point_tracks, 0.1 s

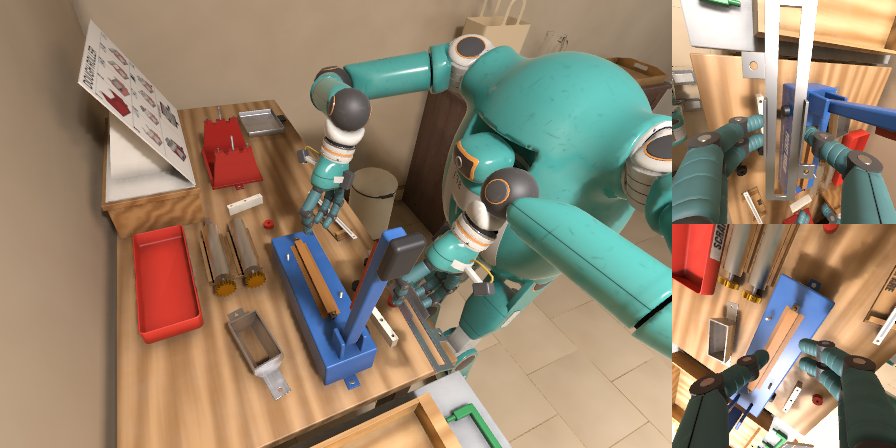R -41 -3 731, -28 82 50, 53 -30 79, 32, tips 0 -25 146, 12 24 147, -12 24 147. L 128 126 614, -46 71 53, -81 -9 -59, 39, tips 0 28 145, 12 -28 146, -12 -27 147. Base. Camera 654, 7 -74 -67
0: (330.8, 168.9, 0.671)
1: (307.4, 225.7, 0.710)
2: (322.0, 218.0, 0.752)
3: (0.000, -0.025, 0.146)
4: (0.012, 0.024, 0.147)
5: (-0.012, 0.024, 0.147)
10: (454.6, 249.3, 0.551)
11: (397.8, 297.0, 0.597)
12: (421.2, 295.9, 0.631)
13: (0.000, 0.028, 0.145)
14: (0.012, -0.028, 0.146)
15: (-0.012, -0.027, 0.147)
base: (0.000, 0.000, 0.000)

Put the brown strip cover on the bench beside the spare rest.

0: (328.0, 177.2, 0.649)
1: (305.3, 234.2, 0.696)
2: (323.4, 226.4, 0.732)
10: (454.6, 249.0, 0.551)
11: (401.0, 296.7, 0.601)
12: (418.5, 295.9, 0.627)
13: (0.000, 0.011, 0.140)
14: (0.012, -0.015, 0.143)
15: (-0.012, -0.014, 0.143)
